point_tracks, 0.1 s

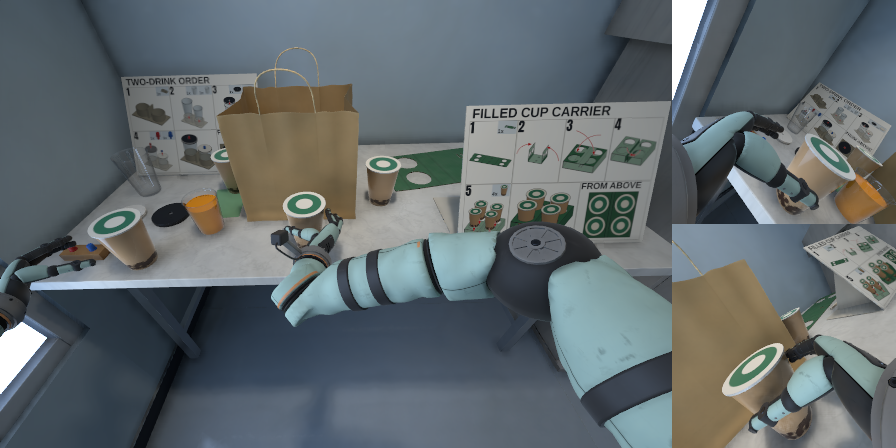R -54 -6 561, -49 -38 78, 86 -35 37, 81, tips 13 -11 103, 18 86 105, 4 89 105. L -479 51 489, 55 -41 72, 83 36 -43, 81, tips 12 11 103, 17 -89 104, 3 -89 105. Base. Head 4 22. Camera 447, -2 -75 -66
0: (337.7, 244.9, 0.467)
1: (287.4, 228.6, 0.543)
2: (329.9, 211.9, 0.580)
3: (0.013, -0.011, 0.103)
4: (0.018, 0.086, 0.105)
5: (0.004, 0.089, 0.105)
10: (-23.6, 289.2, 0.402)
11: (87.7, 262.4, 0.468)
12: (65.4, 240.2, 0.511)
13: (0.012, 0.011, 0.103)
14: (0.017, -0.089, 0.104)
15: (0.003, -0.089, 0.105)
base: (0.000, 0.000, 0.000)
head: (0.070, 0.384)

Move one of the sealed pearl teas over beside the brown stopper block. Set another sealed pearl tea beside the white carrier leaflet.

0: (331.7, 237.9, 0.482)
1: (283.5, 223.1, 0.557)
2: (325.1, 207.2, 0.595)
4: (0.018, 0.089, 0.104)
5: (0.004, 0.090, 0.105)
10: (-23.9, 289.2, 0.402)
11: (87.5, 262.3, 0.467)
12: (65.2, 240.1, 0.510)
13: (0.013, 0.011, 0.104)
head: (0.067, 0.384)
